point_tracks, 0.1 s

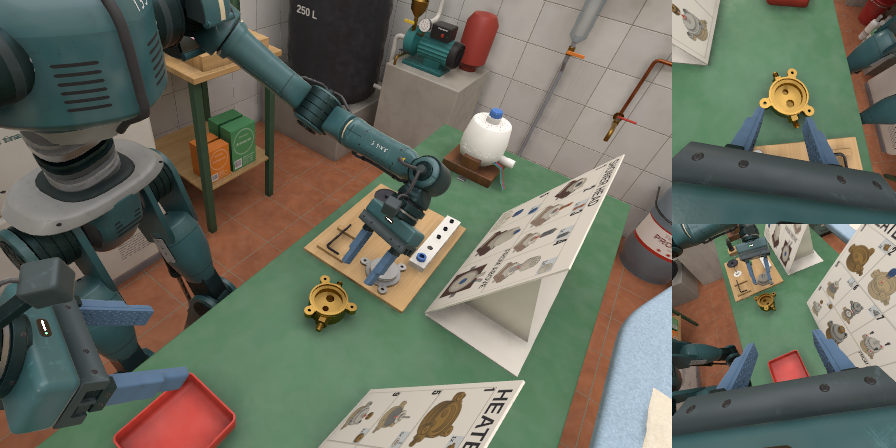R -178 119 398, 52 20 83, 63 57 -53, 75. L 45 82 753, -58 79 19, -61 -58 54, 53. Base. Camera 652, 12 -72 -68
0: (7.3, 351.7, 0.298)
1: (135.2, 311.3, 0.423)
2: (173.1, 382.0, 0.372)
10: (398.3, 215.5, 0.730)
11: (346.6, 254.9, 0.772)
12: (372.0, 279.8, 0.733)
base: (0.000, 0.000, 0.000)

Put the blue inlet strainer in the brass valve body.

0: (91.8, 351.2, 0.344)
1: (184.4, 321.5, 0.463)
2: (213.8, 357.3, 0.435)
10: (416.4, 203.4, 0.732)
11: (375.2, 246.3, 0.795)
12: (394.2, 264.8, 0.763)
